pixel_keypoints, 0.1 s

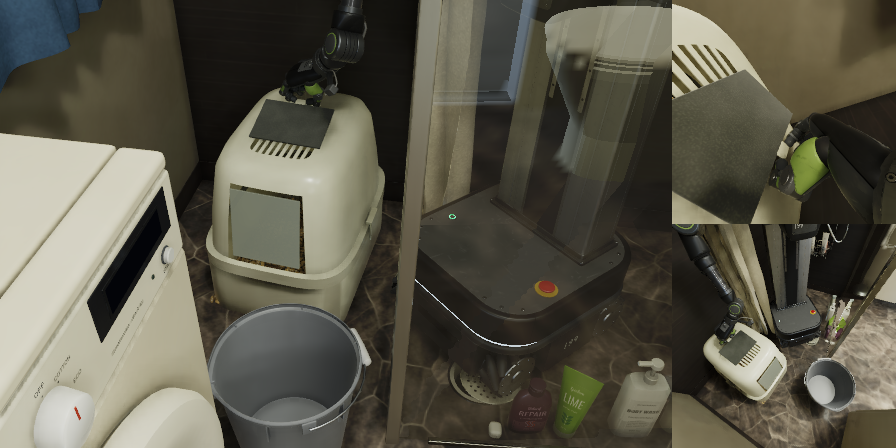R -79 -284 1570, 6 55 83, -94 -25 24, 12, tips 19 31 98, 21 68 98, 6 50 71, -12 46 63, -26 44 58. Camera 1241, 0 -77 -64

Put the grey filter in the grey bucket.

R460260500470319501461316499t500505497i500495497m500500497r500500498l500500498
